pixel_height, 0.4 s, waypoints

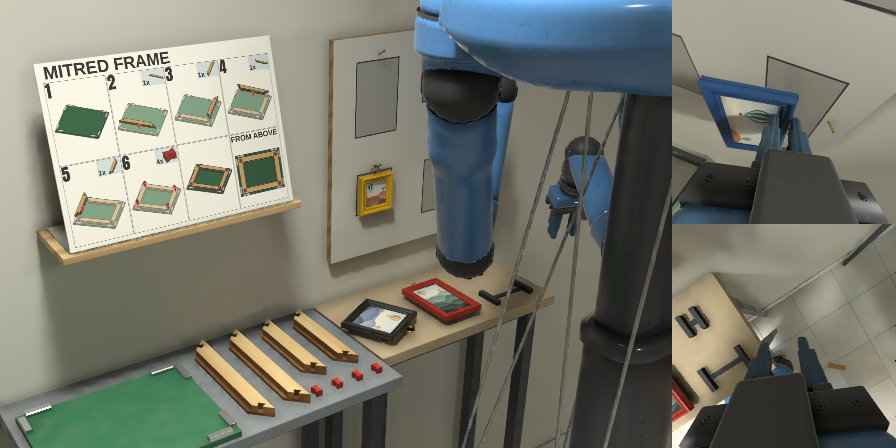R 525 817 1843, -2 94 34, 98 -6 21, 36. L 267 472 1813, -15 20 97, -13 -97 18, 15. Camera 946, 1 40 92, 100 -1 0

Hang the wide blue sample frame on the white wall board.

R561229129 L459054531520495515485
